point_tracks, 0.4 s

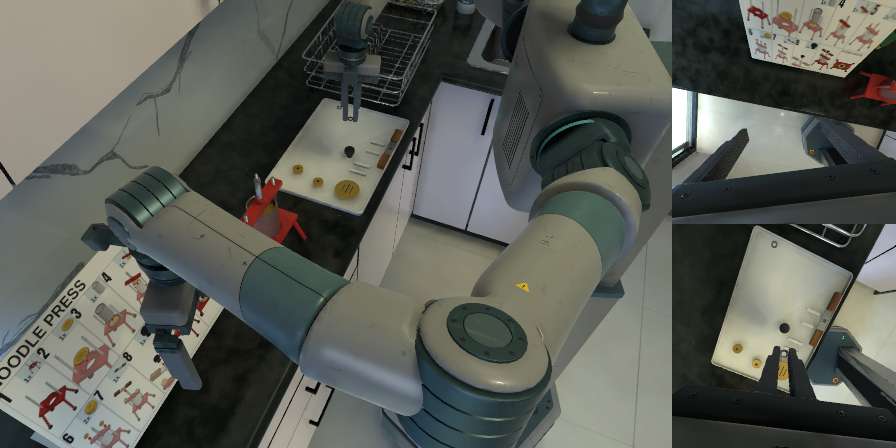R 37 -277 1351, 0 63 77, 99 11 -8, 14. L -184 151 731, 0 64 77, 6 -77 64, 128. Camera 1891, 0 -64 -77
0: (350.9, 74.1, 1.259)
1: (342.9, 113.6, 1.353)
2: (356.3, 114.8, 1.350)
10: (182.0, 284.8, 0.639)
11: (212.2, 287.1, 0.779)
12: (188.9, 384.1, 0.684)

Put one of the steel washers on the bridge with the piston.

0: (328.9, 85.1, 1.164)
1: (322.8, 126.5, 1.259)
2: (335.8, 128.3, 1.255)
10: (181.8, 285.5, 0.639)
11: (212.1, 287.4, 0.778)
12: (188.8, 384.6, 0.684)
